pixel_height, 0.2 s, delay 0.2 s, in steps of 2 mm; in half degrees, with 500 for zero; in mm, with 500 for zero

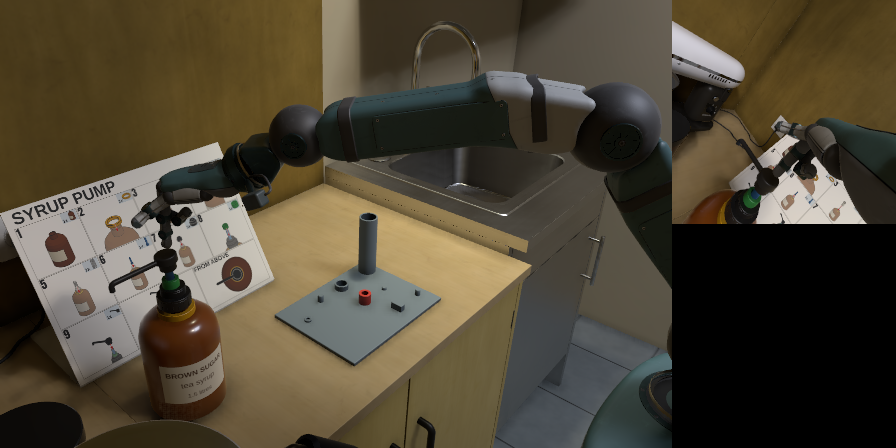R -221 414 712, -34 94 -1, -91 -33 24, 0, tips 52 86 91, 16 54 126, 6 44 74. Camera 1500, 0 48 88, 100 0 0

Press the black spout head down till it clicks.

R166246536500500500500t474460491i499494498m500500500
